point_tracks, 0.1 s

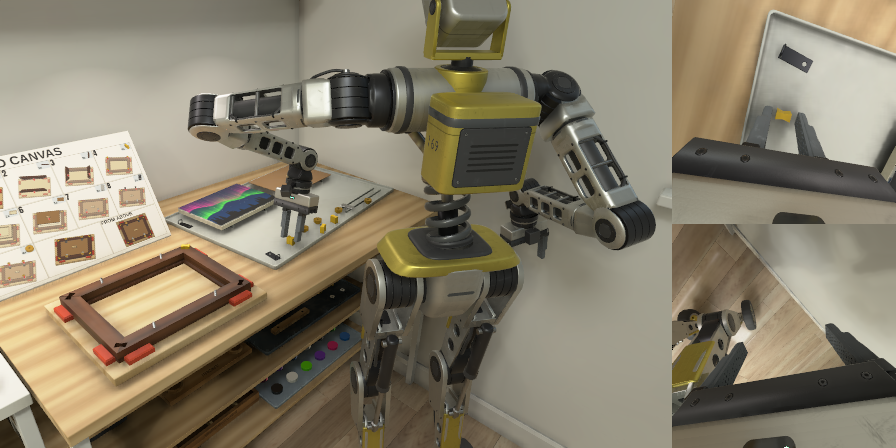R 509 99 1264, 16 86 48, 93 -29 20, 110. L -121 29 1245, -17 96 24, -86 -26 44, 33. Base. Camera 637, 4 -89 -46
0: (522.9, 221.4, 1.207)
1: (501.0, 266.7, 1.251)
2: (541.6, 252.1, 1.278)
10: (296.7, 190.6, 1.216)
11: (282.1, 231.3, 1.257)
12: (298.1, 236.7, 1.234)
base: (0.000, 0.000, 0.000)

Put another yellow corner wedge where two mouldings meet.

10: (296.9, 190.6, 1.215)
11: (282.3, 231.3, 1.256)
12: (298.3, 236.8, 1.233)
